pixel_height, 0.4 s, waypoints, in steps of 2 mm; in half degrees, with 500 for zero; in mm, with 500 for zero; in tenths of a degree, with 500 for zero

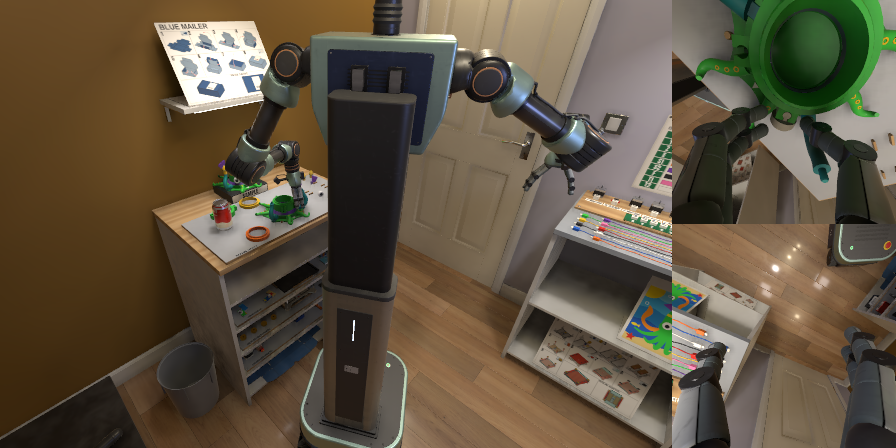R 780 547 1107, 0 100 0, -97 0 25, 126, tips 0 -75 146, 12 74 147, -12 74 147. L -151 699 1264, 12 99 1, -19 2 98, 35, tips 0 26 145, 12 -26 147, -12 -25 147. Base. Camera 1625, 1 54 84, 100 -1 0

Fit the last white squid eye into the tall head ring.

R547188539 L298197473500500500501t500500500i500501500m500500500 B500500500
